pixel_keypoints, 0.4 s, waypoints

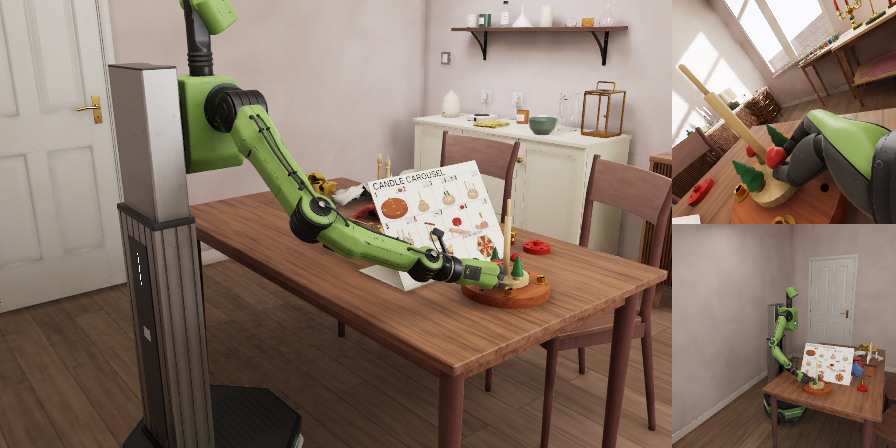R 400 119 1632, 53 12 84, 82 15 -55, 3, tips 16 33 124, 16 57 126, 7 45 64, -10 43 57. Base. Camera 672, -2 -95 -30

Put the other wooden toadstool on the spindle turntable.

R641566500652568501662571499t500496500i499504500m500499500r500499501 B500500500
